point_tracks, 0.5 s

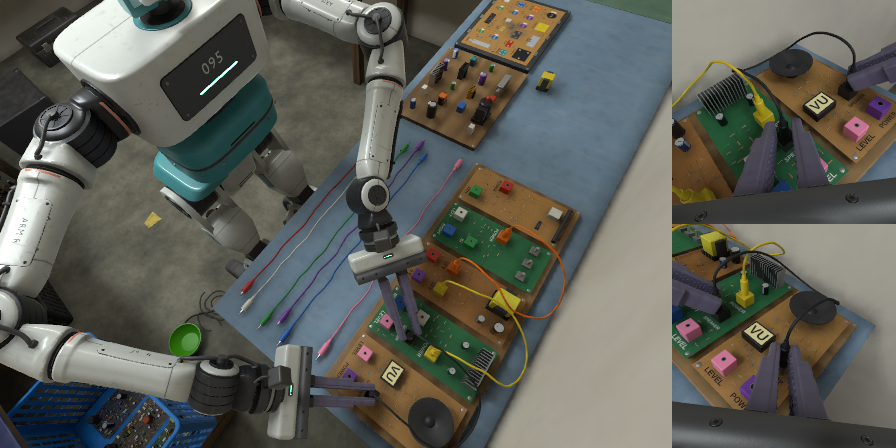R 52 296 618, 87 25 43, -4 89 -45, 10. L 134 196 658, 30 94 14, -95 31 -6, 18. Base. Camera 745, -10 -45 -89
0: (302.1, 389.7, 0.567)
1: (364.8, 383.5, 0.625)
2: (364.9, 402.9, 0.611)
10: (389.0, 268.6, 0.642)
11: (397.7, 332.1, 0.657)
12: (417.0, 325.2, 0.660)
base: (0.000, 0.000, 0.000)

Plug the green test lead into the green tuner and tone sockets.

0: (297.5, 388.9, 0.561)
1: (361.5, 378.2, 0.622)
2: (361.3, 407.5, 0.601)
10: (387.9, 264.4, 0.639)
11: (396.8, 328.3, 0.654)
12: (416.3, 321.3, 0.656)
